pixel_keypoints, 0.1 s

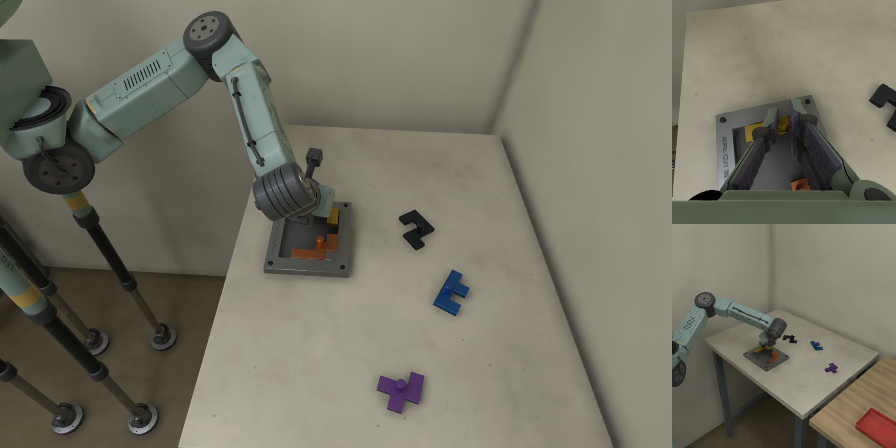R -28 -45 839, 19 0 98, 96 22 -19, 13. Camera 643, 2 -68 -73

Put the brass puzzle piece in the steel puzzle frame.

R471460505481465503490468506
